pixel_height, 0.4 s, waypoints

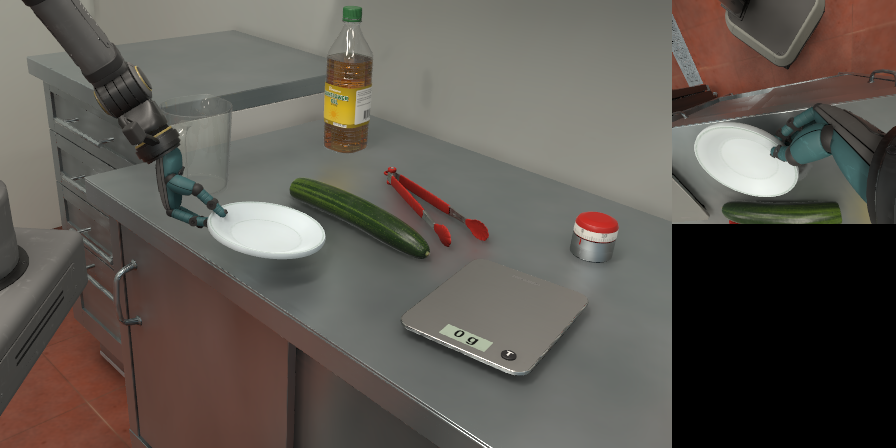R -148 456 944, 91 32 -26, -31 95 9, 0, tips 12 33 104, 20 43 105, 2 45 105. Camera 514, 2 44 90, 100 -5 0

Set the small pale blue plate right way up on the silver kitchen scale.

R216203076498500492500t506538475i496479487m502486492
